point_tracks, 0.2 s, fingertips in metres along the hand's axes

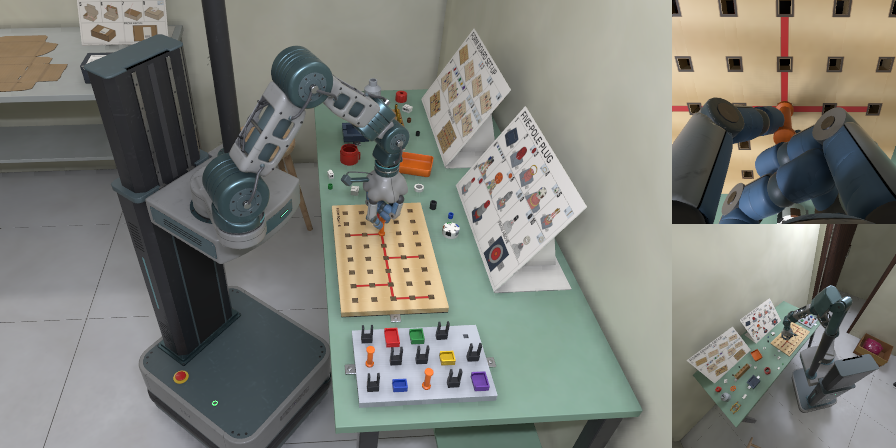R 121 -9 1483, -1 75 66, 66 -49 57, 8, tips 0 -13 158, -15 0 130, 0 14 158, 23 0 97. Base. Camera 1042, 1 -75 -66
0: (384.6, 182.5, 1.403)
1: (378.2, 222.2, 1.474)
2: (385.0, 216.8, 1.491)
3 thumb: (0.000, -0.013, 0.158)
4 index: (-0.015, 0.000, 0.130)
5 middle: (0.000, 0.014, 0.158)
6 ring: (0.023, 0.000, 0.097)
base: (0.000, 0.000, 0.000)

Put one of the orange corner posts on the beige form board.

0: (384.5, 182.5, 1.403)
1: (376.6, 223.4, 1.471)
2: (386.5, 215.5, 1.494)
3 thumb: (0.000, -0.022, 0.157)
4 index: (-0.017, 0.000, 0.127)
5 middle: (0.000, 0.020, 0.158)
6 ring: (0.023, 0.000, 0.099)
